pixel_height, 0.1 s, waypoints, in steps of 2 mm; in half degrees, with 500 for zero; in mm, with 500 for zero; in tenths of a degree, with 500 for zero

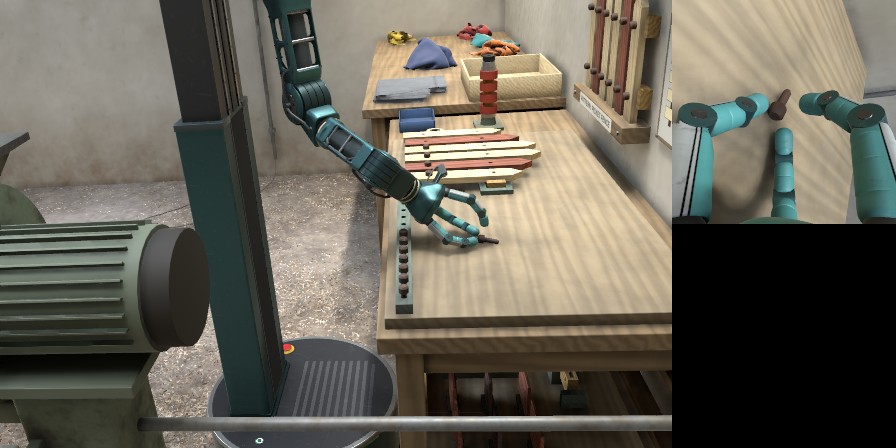R 237 589 1202, 81 53 -24, 1 -43 -90, 33, tips 0 -25 152, 21 12 152, -21 12 153. Base. Camera 1401, -4 42 91, 100 9 0

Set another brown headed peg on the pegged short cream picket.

R478232403501500501501t500500500i500501500m500500500 B500500500
